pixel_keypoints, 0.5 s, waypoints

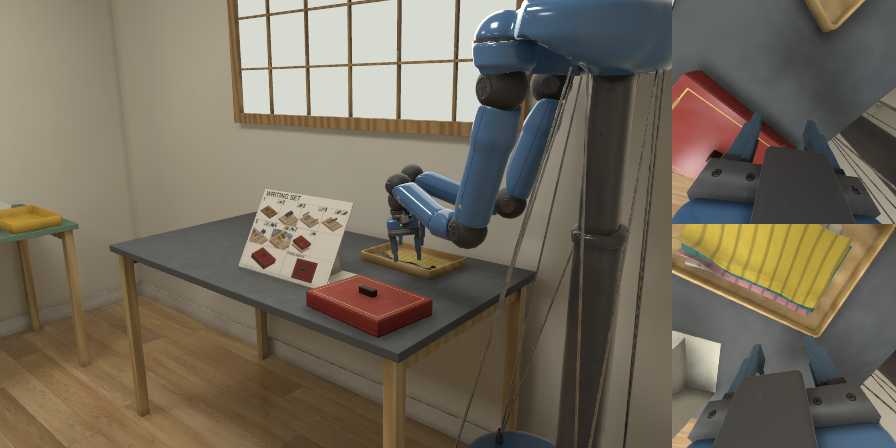R 253 57 1911, 2 97 25, 98 3 -19, 60. L 219 99 1746, 15 96 23, 97 -10 -22, 60. Base. Camera 654, -2 -97 -25

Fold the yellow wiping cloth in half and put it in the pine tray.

R589480448577532457600538441 L563498457575559451551553467 B500500500
